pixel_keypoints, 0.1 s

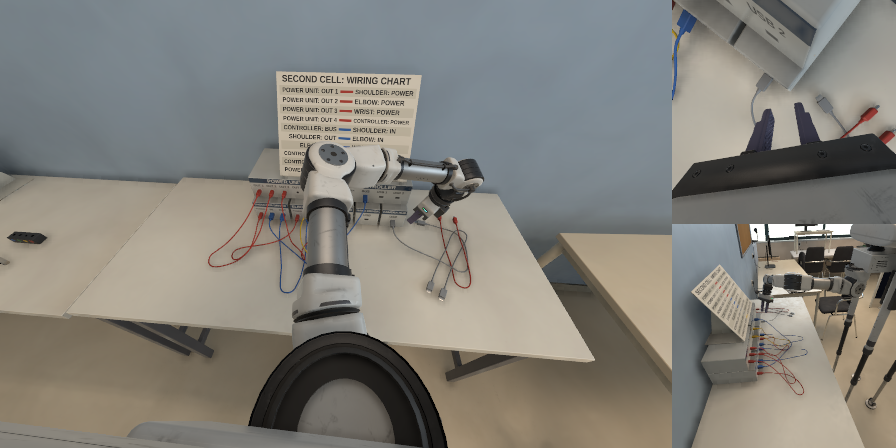R 261 -23 745, -26 43 87, 70 -53 47, 30. Base. Head 5 49. Camera 633, 0 -66 -75

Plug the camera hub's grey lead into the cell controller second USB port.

R610449548584487530587473536 B500500500 E500500
